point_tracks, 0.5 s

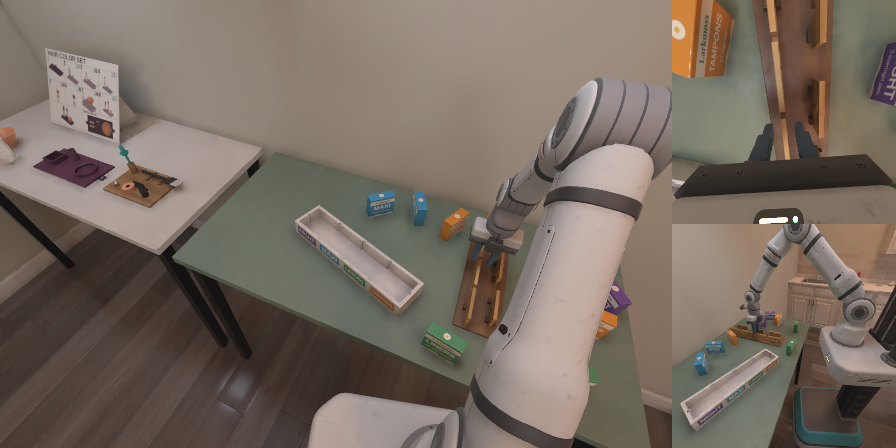R 390 93 863, -1 67 74, 91 32 -28, 30. Base. Camera 1588, 0 -67 -74
0: (498.3, 228.0, 0.775)
1: (471.5, 254.5, 0.870)
2: (490.8, 261.0, 0.857)
base: (0.000, 0.000, 0.000)

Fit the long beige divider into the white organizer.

0: (493.7, 235.6, 0.796)
1: (470.5, 261.7, 0.889)
2: (484.1, 266.2, 0.879)
